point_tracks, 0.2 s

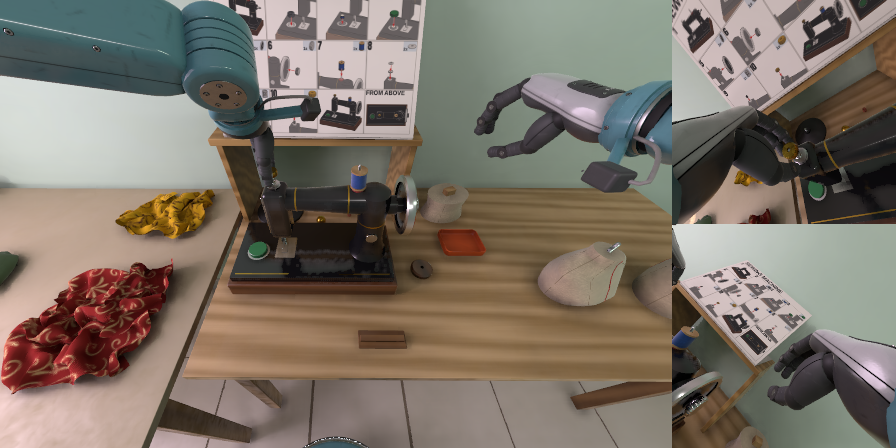R 236 -130 366, -18 17 97, -25 -96 12, 22, tips 15 28 124, 23 65 126, 7 65 125. L -126 -93 444, -1 70 72, 28 69 -67, 23, tips 15 -27 124, 24 -68 126, 7 -62 125. Base. Head 0 46. Camera 540, 0 -70 -72
0: (584.0, 77.7, 0.250)
1: (495.4, 150.1, 0.364)
2: (486.2, 124.9, 0.369)
3: (0.015, 0.028, 0.124)
4: (0.023, 0.065, 0.126)
5: (0.007, 0.065, 0.125)
10: (250.2, 103.6, 0.358)
11: (267.4, 178.8, 0.430)
12: (265.3, 166.0, 0.458)
13: (0.015, -0.027, 0.124)
14: (0.024, -0.068, 0.126)
15: (0.007, -0.062, 0.125)
base: (0.000, 0.000, 0.000)
head: (0.001, 0.799)

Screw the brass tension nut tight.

0: (584.7, 77.5, 0.250)
1: (495.7, 150.2, 0.363)
2: (486.5, 124.9, 0.368)
10: (251.4, 104.8, 0.354)
11: (267.0, 179.0, 0.429)
12: (267.6, 169.3, 0.451)
13: (0.016, -0.038, 0.122)
14: (0.023, -0.060, 0.124)
15: (0.006, -0.058, 0.123)
